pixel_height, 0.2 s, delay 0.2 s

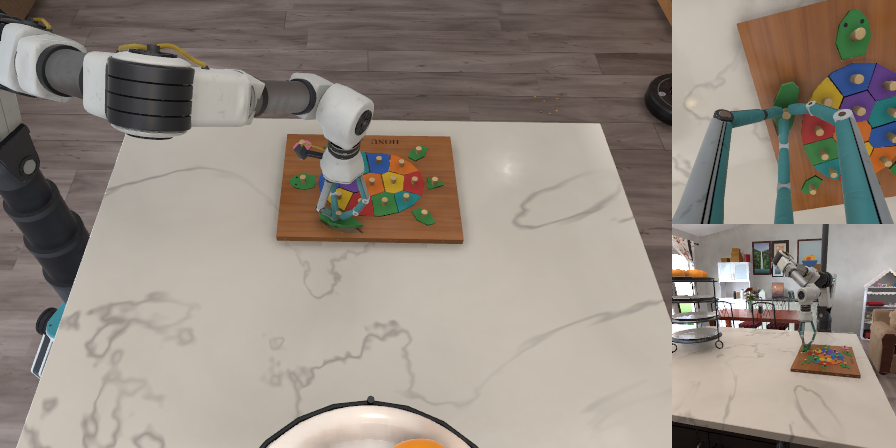R 0 963 747, -5 100 2, 69 2 72, 8, tips 0 -8 198, 12 6 199, -9 5 199. Base. Camera 1013, 0 80 60, 100 0 0

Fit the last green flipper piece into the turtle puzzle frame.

R336214049503510496492t500501500i483496494m516499495 B500500500
